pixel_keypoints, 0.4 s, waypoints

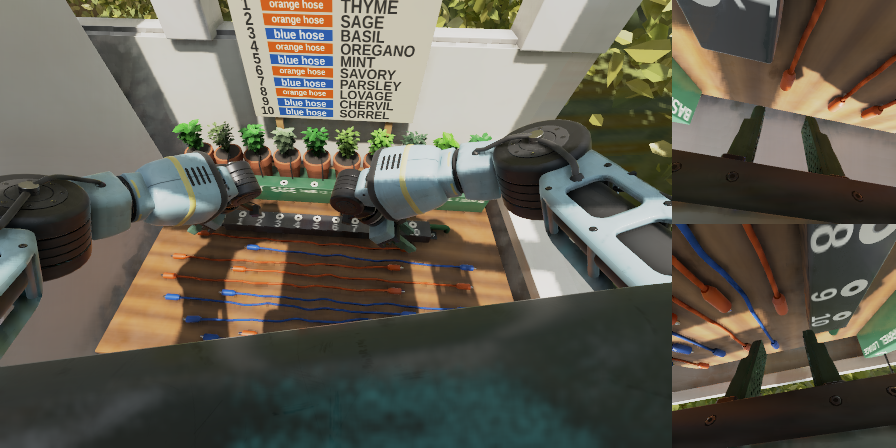R 174 36 675, 70 48 53, 9 -80 59, 40. L -344 -5 705, -71 37 60, -9 80 -60, 40. Base. Camera 621, 0 -60 -80

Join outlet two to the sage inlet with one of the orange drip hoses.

R537501563567546565567524549 L391483559366520562372499546 B500500500
